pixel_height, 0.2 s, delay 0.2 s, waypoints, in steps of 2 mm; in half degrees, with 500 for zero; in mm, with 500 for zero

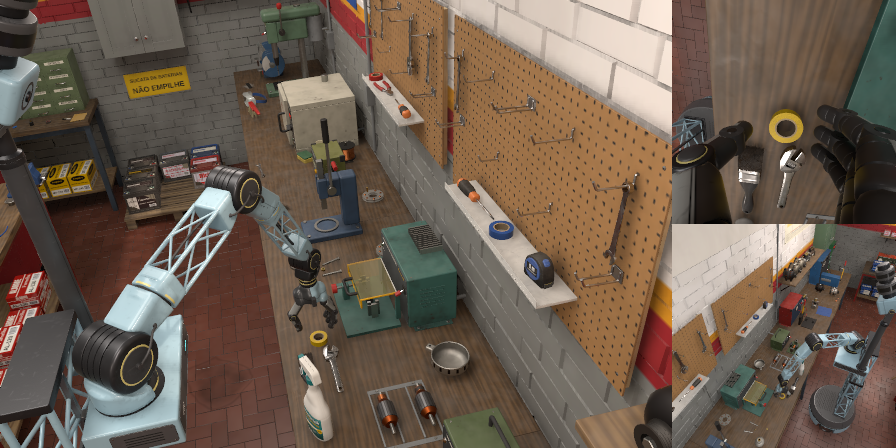R -214 1403 1559, -1 100 0, 95 1 30, 83, tips 0 -55 176, 30 52 178, 0 52 178, -30 52 178. Camera 1476, -5 54 84, 100 10 0

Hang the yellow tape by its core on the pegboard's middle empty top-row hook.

R317331021500500500500t500500500i500500500m500500500r500500500
